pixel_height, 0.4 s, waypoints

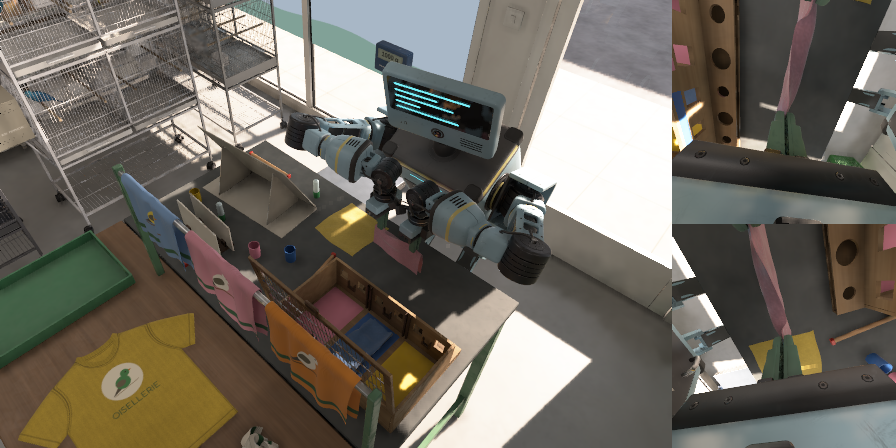R 149 1085 1054, 1 100 0, -74 0 -67, 2. L 238 1084 959, 0 100 0, 74 0 67, 2. Base. Camera 1242, 0 72 70, 100 0 0

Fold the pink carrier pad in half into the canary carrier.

R379218195501505499498 L410241195499506501499
